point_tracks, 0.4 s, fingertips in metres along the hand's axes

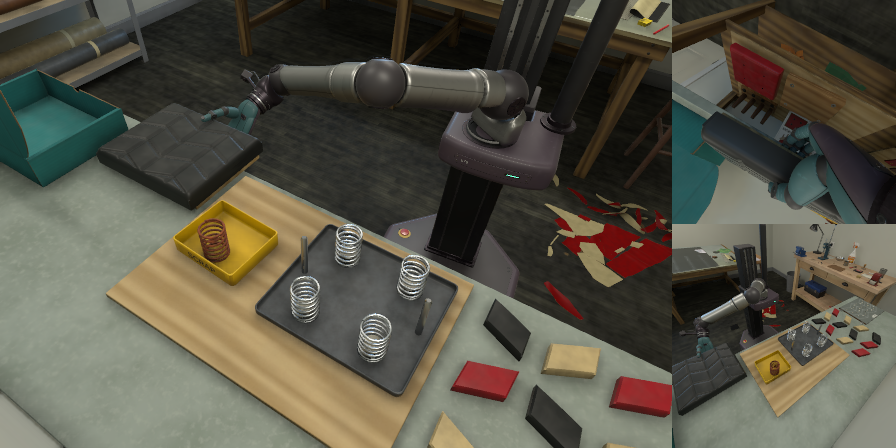R -317 -230 1111, -70 29 -65, -22 78 58, 45, tips 15 19 124, 21 78 125, 4 79 125, -12 78 121, -28 75 109. Base. Camera 689, 4 -68 -73
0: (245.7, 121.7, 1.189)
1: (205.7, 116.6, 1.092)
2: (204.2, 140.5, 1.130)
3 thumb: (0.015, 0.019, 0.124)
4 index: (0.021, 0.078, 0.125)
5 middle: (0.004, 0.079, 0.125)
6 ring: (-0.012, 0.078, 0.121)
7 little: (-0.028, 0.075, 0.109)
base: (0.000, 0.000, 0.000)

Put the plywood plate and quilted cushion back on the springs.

0: (244.9, 116.9, 1.178)
1: (204.2, 113.7, 1.085)
2: (203.0, 132.6, 1.113)
3 thumb: (0.019, 0.059, 0.109)
4 index: (0.020, 0.053, 0.119)
5 middle: (0.004, 0.065, 0.122)
6 ring: (-0.012, 0.071, 0.120)
7 little: (-0.028, 0.073, 0.109)
